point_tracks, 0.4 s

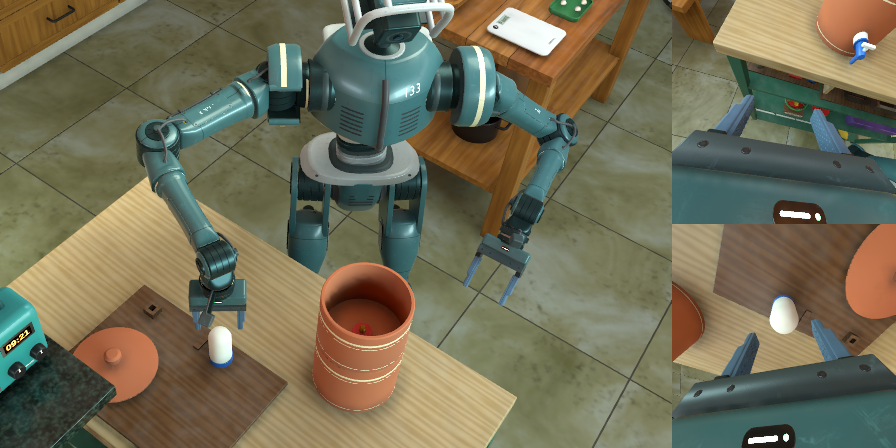R -240 203 1698, -8 65 75, -99 0 -11, 75. L 340 153 1885, -45 89 6, -84 -45 30, 80. Base. Camera 1571, 8 -66 -75
0: (216.6, 287.1, 1.607)
1: (241.4, 321.3, 1.703)
2: (195.0, 322.1, 1.693)
10: (508.2, 243.2, 1.878)
11: (464.4, 279.7, 1.900)
12: (503.6, 300.3, 1.870)
base: (0.000, 0.000, 0.000)

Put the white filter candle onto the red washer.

0: (216.2, 288.7, 1.612)
1: (240.9, 322.8, 1.708)
2: (194.6, 323.6, 1.698)
10: (508.3, 243.2, 1.878)
11: (464.5, 279.8, 1.900)
12: (503.7, 300.3, 1.870)
